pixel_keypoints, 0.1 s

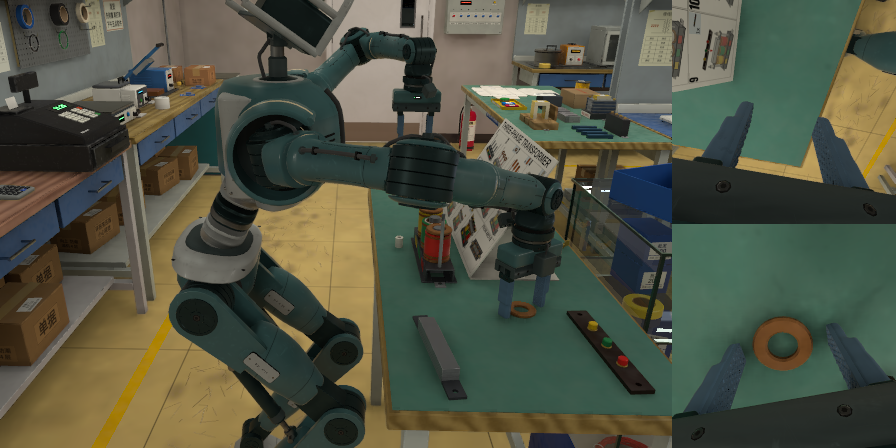R 334 145 1015, 0 93 37, 88 -17 44, 74. L 191 -205 1385, -1 93 38, -100 -2 2, 55. Base. Camera 525, 0 -93 -37

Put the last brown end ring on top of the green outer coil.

R692527500670625506697611494 L579299500
